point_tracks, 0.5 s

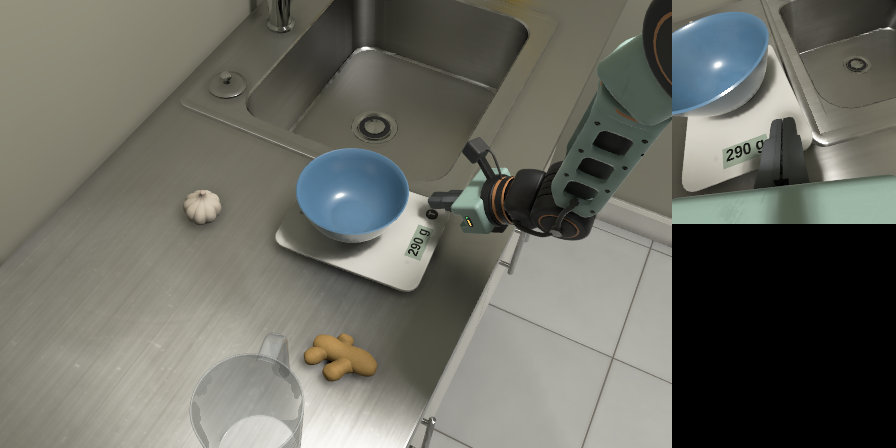R 131 -35 1078, -67 -3 75, 58 -64 50, 0. Camera 875, 0 -61 -79
0: (492.9, 199.5, 0.988)
1: (421.3, 203.5, 1.073)
2: (428.5, 194.9, 1.083)

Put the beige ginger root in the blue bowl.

0: (504.9, 200.3, 0.950)
1: (421.5, 216.1, 1.022)
2: (441.9, 188.3, 1.053)
